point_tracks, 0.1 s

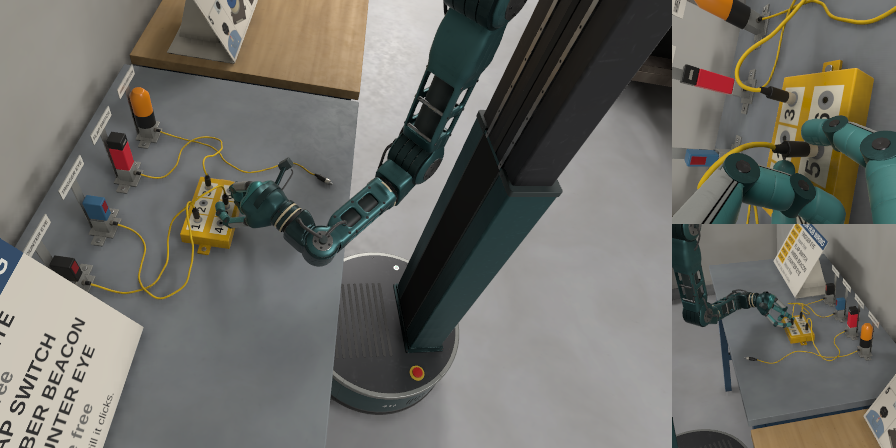R -226 -59 990, -78 -19 60, 24 79 56, 35, tips 0 30 106, 21 12 152, -21 12 152. Base. Camera 856, 12 -59 -80
0: (266.0, 204.5, 0.918)
1: (221.1, 183.5, 0.974)
2: (230.9, 205.5, 1.006)
3: (0.000, 0.030, 0.106)
4: (0.021, 0.012, 0.152)
5: (-0.021, 0.012, 0.152)
base: (0.000, 0.000, 0.000)

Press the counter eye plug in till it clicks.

0: (266.0, 201.3, 0.908)
1: (220.7, 180.4, 0.965)
2: (230.4, 202.4, 0.996)
3: (0.000, 0.030, 0.107)
4: (0.020, 0.011, 0.152)
